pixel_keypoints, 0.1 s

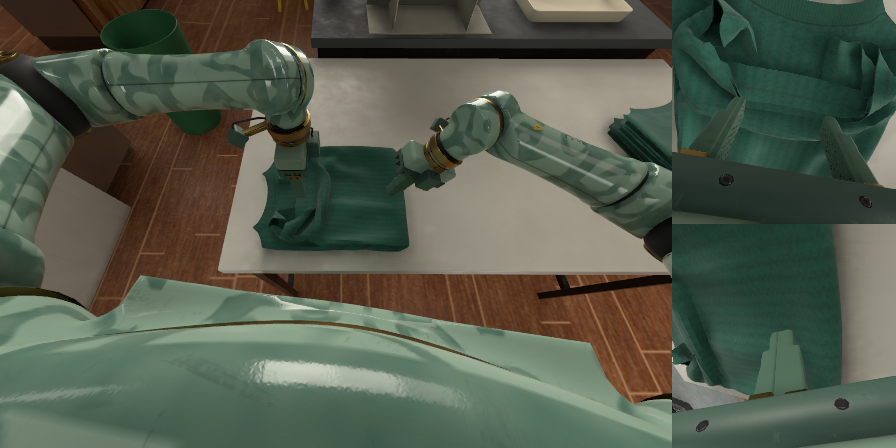R 129 -79 514, -46 36 81, 89 20 42, 0. L -73 -101 480, 1 41 91, 1 -91 41, 71. Base. Head 8 66. Camera 487, 0 -41 -91

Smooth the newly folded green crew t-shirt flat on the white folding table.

R597404509 L463367522 B500500500
